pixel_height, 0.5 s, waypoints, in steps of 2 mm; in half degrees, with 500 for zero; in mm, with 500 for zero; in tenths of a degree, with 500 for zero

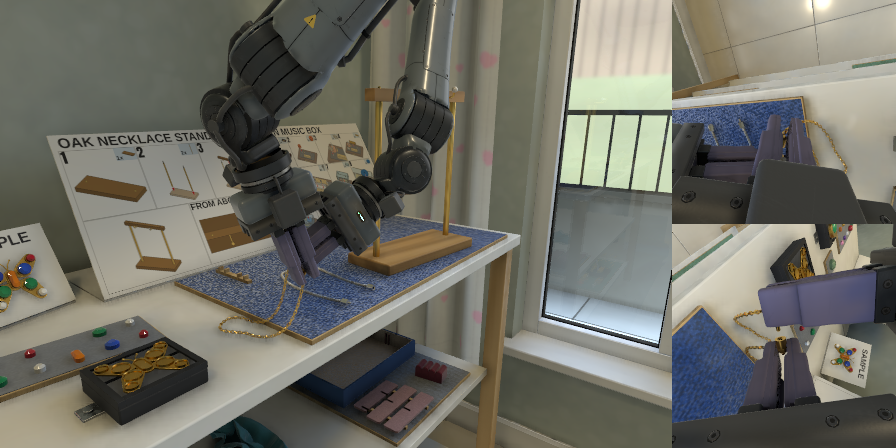R -58 203 609, -75 54 -38, -48 -84 -25, 9. L -43 200 563, 30 94 15, -84 34 -42, 9. Base. Camera 1108, 0 24 97, 100 0 0

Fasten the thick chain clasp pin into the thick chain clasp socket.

R296261452500500500491 L300268453501499500491 B500500500
